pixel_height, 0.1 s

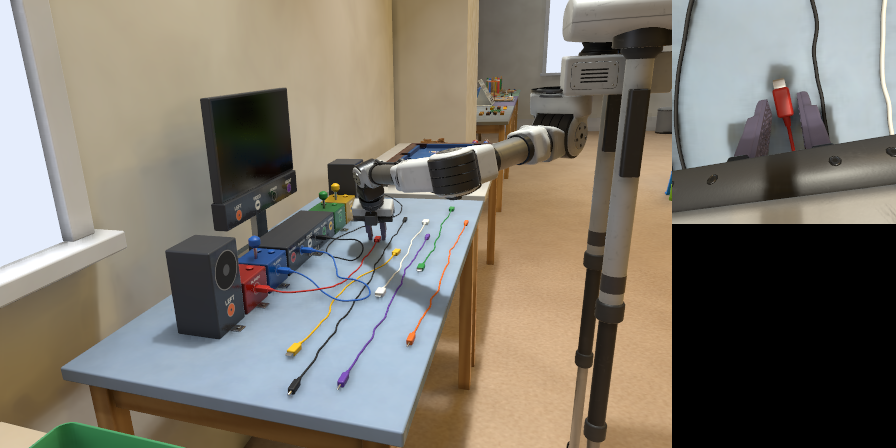R 93 479 1441, 11 91 41, 97 0 -26, 28. Base. Camera 500, -2 29 96, 100 6 0

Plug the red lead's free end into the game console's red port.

R376236016500500500500 B500500500
